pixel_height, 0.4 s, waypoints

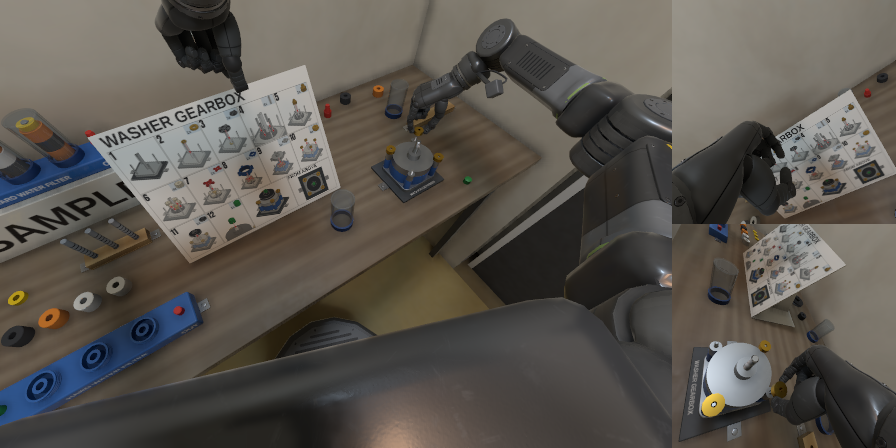R 223 457 549, 0 100 0, -100 0 9, 10, tips 15 29 125, 16 65 126, 6 44 67, -10 41 60, -22 41 54. L -151 224 363, 1 100 0, 60 0 -80, 6, tips 17 -32 106, 18 -62 108, 6 -44 75, -10 -40 66, -22 -39 59. Base. Head -12 59. Camera 567, 0 87 49, 100 0 0

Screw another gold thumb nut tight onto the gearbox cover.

R418128109500500500490t501506499i501495498m500500500r500500500l501500500 L232084343500500500499t500500500i500500500m500500500r500500500l501500500 B500500500 E500499
